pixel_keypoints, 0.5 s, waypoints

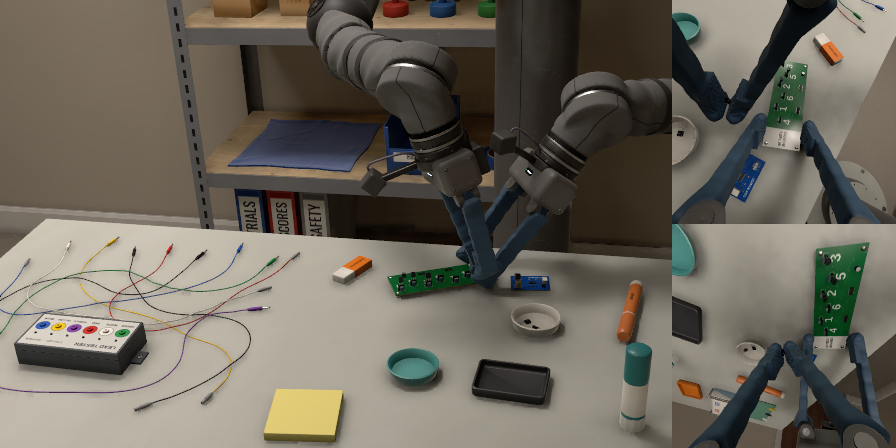R 186 51 1163, 37 87 33, -21 -27 94, 2. L 190 53 1238, -56 79 27, -19 -44 88, 48. Camera 644, -7 -89 -46

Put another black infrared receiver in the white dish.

R657465475696601462690597459 L695460503634551500649582506
